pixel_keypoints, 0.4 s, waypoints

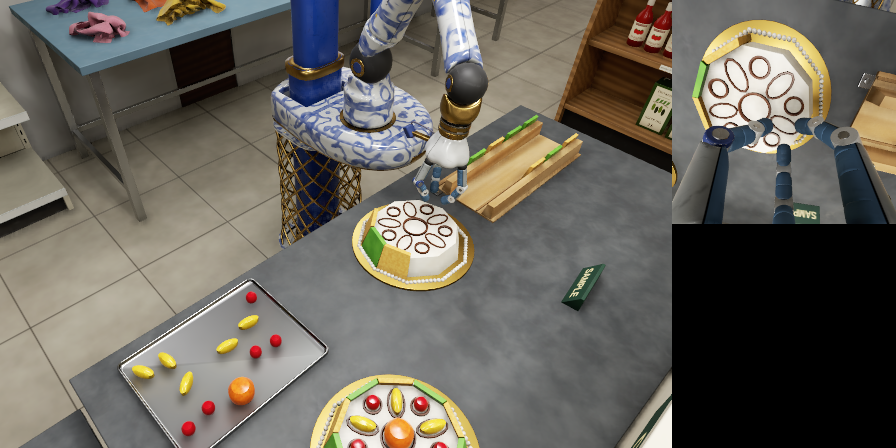R 211 -65 1101, -10 75 65, 91 -20 37, 30, tips 0 -23 147, 20 12 147, -20 11 146. Base. Camera 1675, 1 -73 -69

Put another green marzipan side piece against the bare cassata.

R640352553612415562630422546t500500500i500500500m500500500 B500500500
